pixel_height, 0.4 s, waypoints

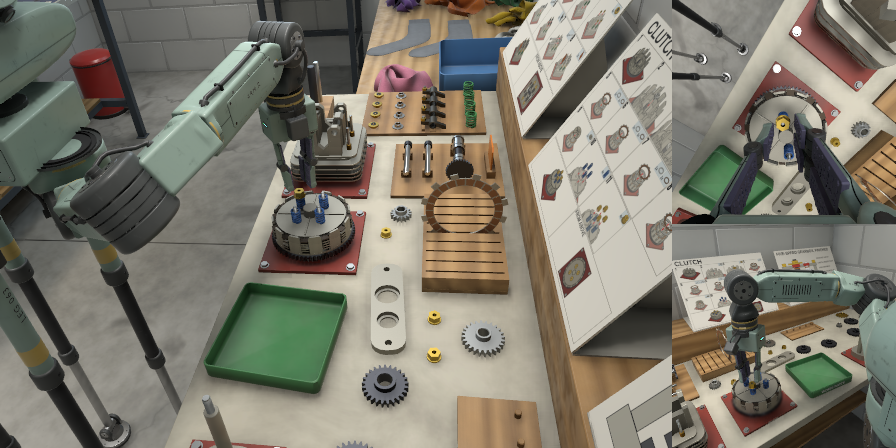R -119 557 866, 0 100 0, 89 0 47, 25. Base. Camera 691, -6 61 79, 100 9 0

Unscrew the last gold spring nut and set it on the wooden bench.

R297186114500505500500 B500500500
